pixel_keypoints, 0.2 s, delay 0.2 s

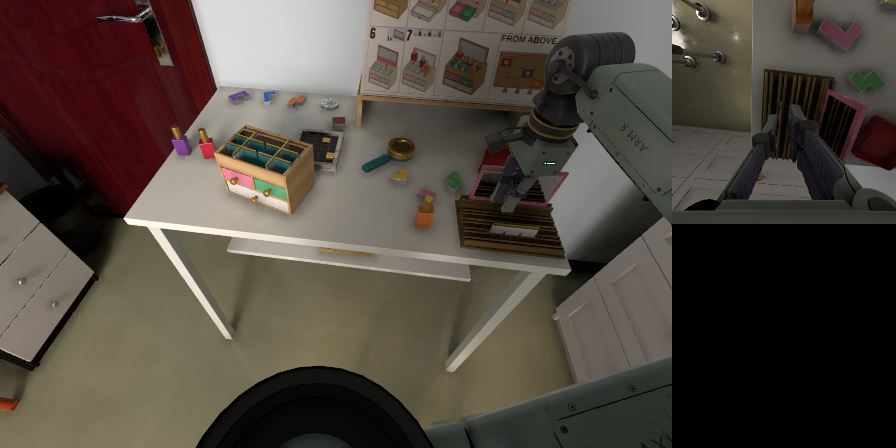R 316 -45 603, 0 64 77, 3 -77 64, 13. Base. Camera 542, 0 -64 -77

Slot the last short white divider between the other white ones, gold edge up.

R726394500693483500689463499 B500500500
